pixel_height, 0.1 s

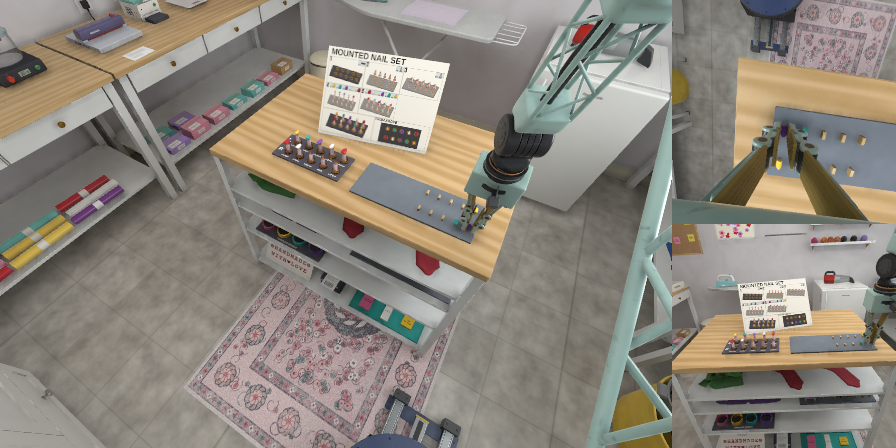R 395 738 556, 5 99 9, -86 0 51, 12. Camera 778, 0 80 60, 100 0 0

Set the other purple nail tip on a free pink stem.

R471221048500500500488
